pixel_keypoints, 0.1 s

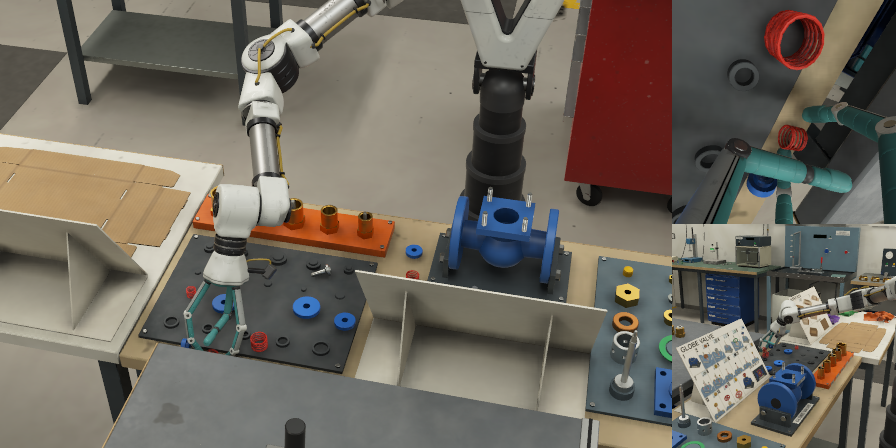R -227 247 1949, -14 96 23, -30 18 -94, 58, tips 0 54 154, 23 13 199, -23 13 199. Base. Camera 1445, -2 -76 -65

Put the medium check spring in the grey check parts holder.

R388602500388683499372700501t500500500i500500500m500500500 B500500500
